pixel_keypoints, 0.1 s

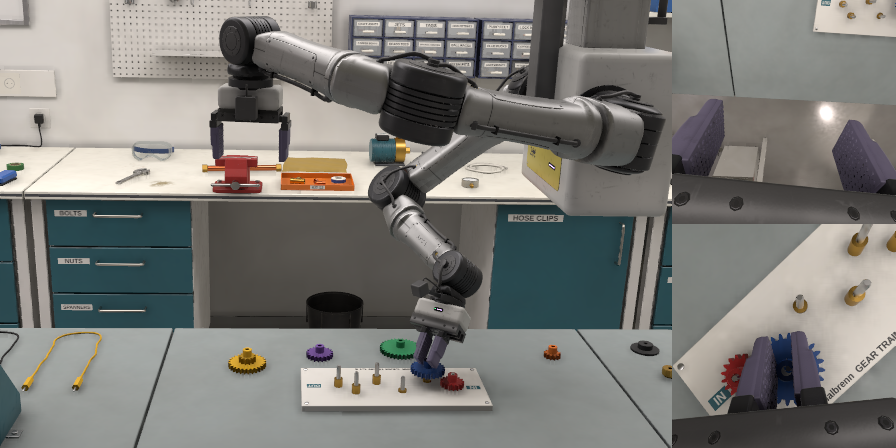R 168 246 1576, -37 87 -33, -85 -18 50, 16. L -136 -116 1358, -3 96 29, 100 5 -6, 94. Camera 746, 2 -96 -29

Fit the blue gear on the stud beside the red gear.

R611614501594702503585698498 L414277500
